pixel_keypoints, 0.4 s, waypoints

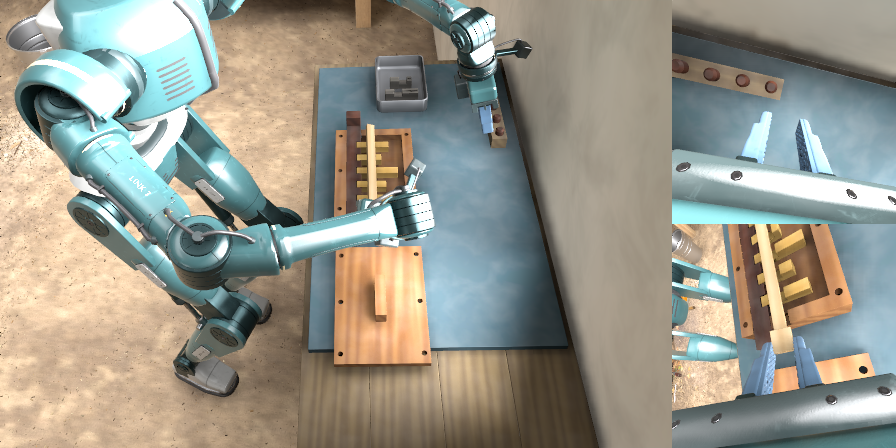R 70 -3 1142, -19 5 98, 97 16 18, 23. L 291 -202 1260, 28 62 74, -1 77 -64, 30. Base. Camera 1756, -5 -63 -77

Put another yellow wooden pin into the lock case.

R558491500531495501546499499 L657272525665356523662330522 B500500500
